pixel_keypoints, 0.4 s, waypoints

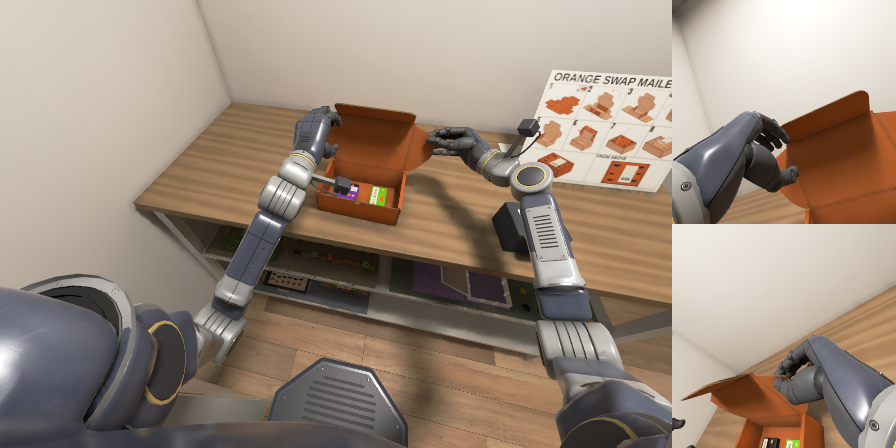R 243 -216 606, -90 -21 38, 40 -74 55, 0, tips 16 39 123, 21 53 125, 5 51 125, -13 50 121, -27 50 109. L -3 -211 567, 37 -31 87, -2 94 34, 37, tips 15 -20 124, 21 -73 126, 4 -72 125, -12 -74 122, -28 -76 109. Base. Head 12 53. Camera 539, 0 -60 -80

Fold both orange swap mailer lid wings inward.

R648377500594376496595367503t502523490i500493498m500489494r501496498l500499499 L444326511480384479482344521t500500500i500499500m500500500r500499500l501500501
